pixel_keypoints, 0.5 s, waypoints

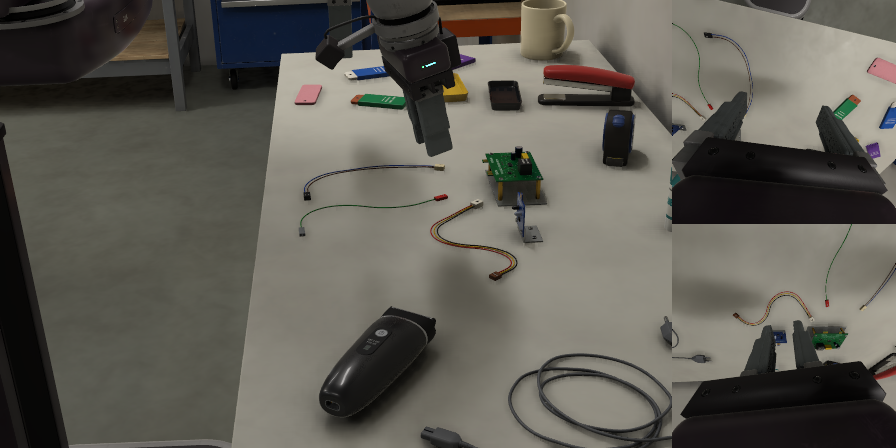R 109 -99 1091, 25 81 53, -27 -47 84, 26. L 7 -258 1342, 4 89 45, -1 -45 89, 94. Camera 1395, -4 -89 -45

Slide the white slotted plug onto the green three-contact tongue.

R603325579656425594628409586 L500115500
